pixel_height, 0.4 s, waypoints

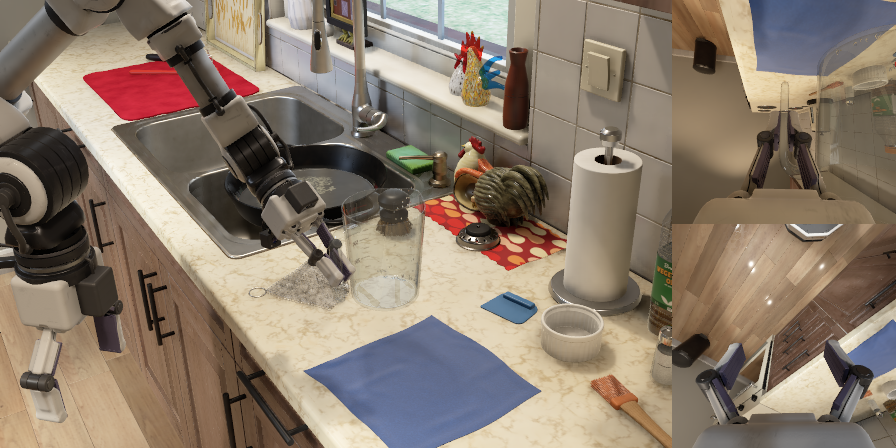R -268 495 643, 0 100 0, 28 0 96, 96. L -27 591 990, 55 59 -59, 74 -4 67, 9. Camera 759, -2 46 89, 100 5 0

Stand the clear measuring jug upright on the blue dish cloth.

R084381264 L336305131500553500491
